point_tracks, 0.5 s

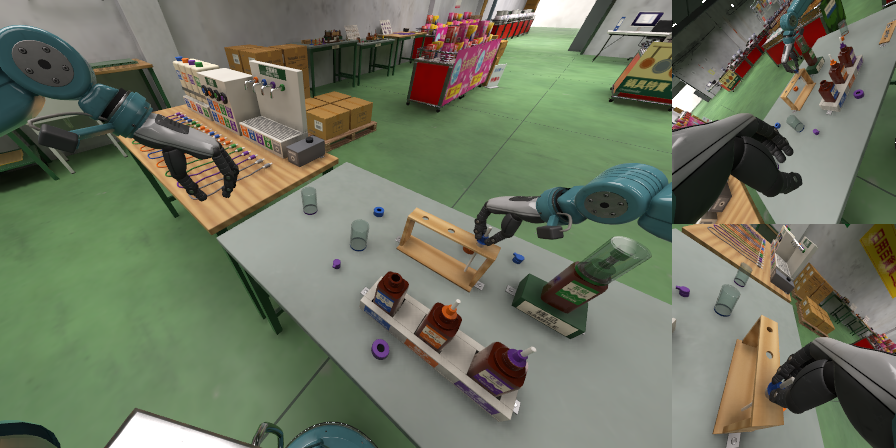R 347 30 517, 0 71 70, -31 -67 68, 5, tips 16 37 124, 24 57 126, 6 57 125. L -227 -60 415, 0 72 70, -92 27 -28, 26, tips 15 -26 125, 23 -67 125, 6 -67 125. Base. Head 12 45. Camera 1341, 0 -71 -70
0: (514.7, 194.4, 0.432)
1: (489.5, 240.1, 0.508)
2: (481.2, 232.3, 0.525)
3: (0.016, 0.037, 0.124)
4: (0.024, 0.057, 0.126)
5: (0.006, 0.057, 0.125)
10: (181.4, 124.1, 0.331)
11: (199.0, 193.3, 0.409)
12: (225.4, 187.7, 0.421)
13: (0.015, -0.026, 0.125)
14: (0.023, -0.067, 0.125)
15: (0.006, -0.067, 0.125)
base: (0.000, 0.000, 0.000)
head: (0.210, 0.778)

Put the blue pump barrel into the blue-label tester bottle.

0: (539.3, 159.1, 0.380)
1: (506.2, 215.0, 0.458)
2: (498.4, 208.9, 0.471)
3: (0.016, 0.048, 0.121)
4: (0.023, 0.051, 0.123)
5: (0.006, 0.052, 0.123)
10: (181.3, 124.1, 0.331)
11: (198.9, 193.3, 0.409)
12: (225.3, 187.7, 0.421)
